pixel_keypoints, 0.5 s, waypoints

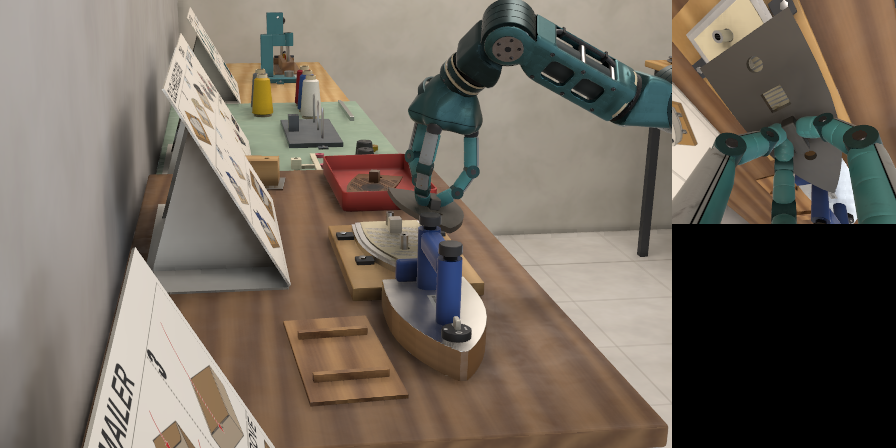R 122 -41 1306, -21 94 25, 59 33 -74, 5, tips 0 -5 153, 18 11 151, -5 3 153. Base. Camera 452, 0 -96 -29

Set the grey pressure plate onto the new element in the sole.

R560339525541457541571476519t500534473i462478469m541476455 B500500500
